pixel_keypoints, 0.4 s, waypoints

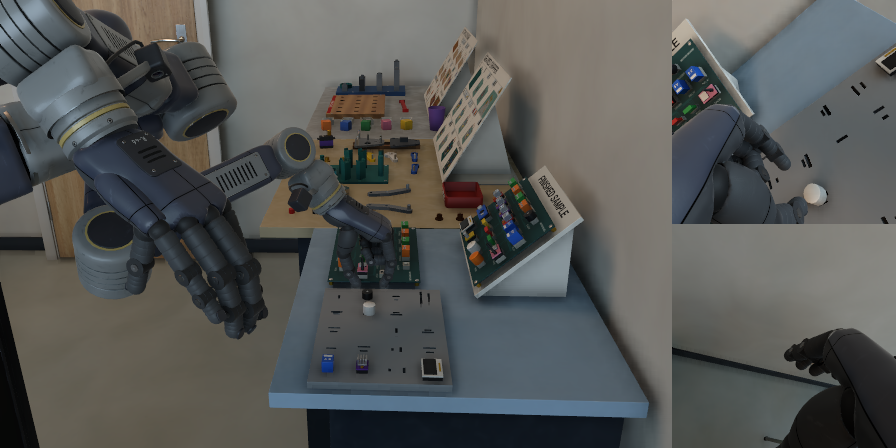R -117 57 547, 2 93 38, 90 15 -42, 96, tips 15 -12 123, 21 106 124, 4 106 125, -13 107 122, -28 104 102. L 53 87 1062, 7 92 37, -99 4 9, 15, tips 15 -26 124, 15 -69 126, 6 -43 74, -10 -40 66, -22 -39 59. Base. Camera 1355, -3 -93 -38

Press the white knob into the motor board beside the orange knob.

R339392500 L529491507521595508545594507t500499500i500501499m500500500r500500499l500500499 B500500500
